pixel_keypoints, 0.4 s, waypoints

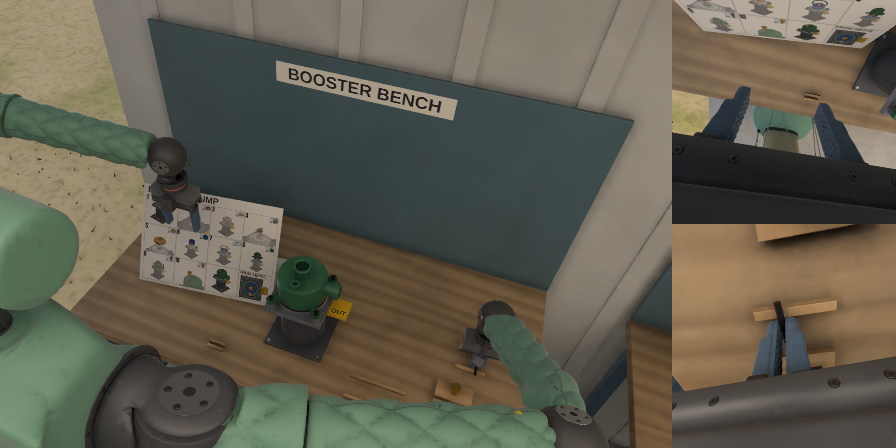R 379 377 1400, -4 72 70, -96 -22 17, 6. L -389 -4 1320, -4 71 70, 94 27 -22, 68. Base. Camera 1997, 4 -71 -70

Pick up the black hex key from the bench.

R650669499643708499636705498 L340443499363504498334489500 B500500500
